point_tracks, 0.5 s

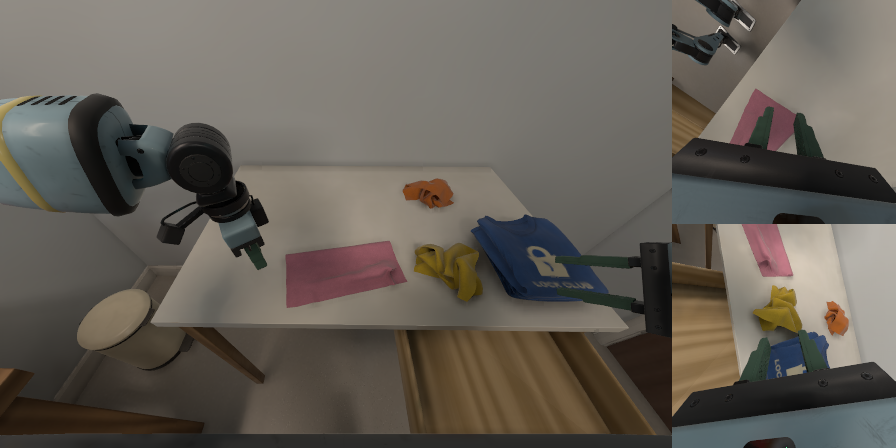R 368 83 355, -49 5 87, -1 -100 5, 40. L -153 61 435, 9 70 71, -50 -58 64, 30. Base. Head 0 46. Camera 1293, 0 -70 -72
0: (716.2, 292.2, 0.251)
1: (568.2, 294.4, 0.354)
2: (566.0, 256.3, 0.357)
10: (230.3, 208.5, 0.350)
11: (252.7, 246.3, 0.451)
12: (259.8, 263.6, 0.419)
base: (0.000, 0.000, 0.000)
head: (0.000, 0.801)

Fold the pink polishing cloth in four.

0: (667.9, 266.5, 0.272)
1: (541.6, 276.3, 0.375)
2: (539.6, 240.4, 0.378)
10: (230.1, 208.6, 0.350)
11: (252.6, 246.4, 0.451)
12: (259.7, 263.7, 0.419)
head: (-0.001, 0.801)
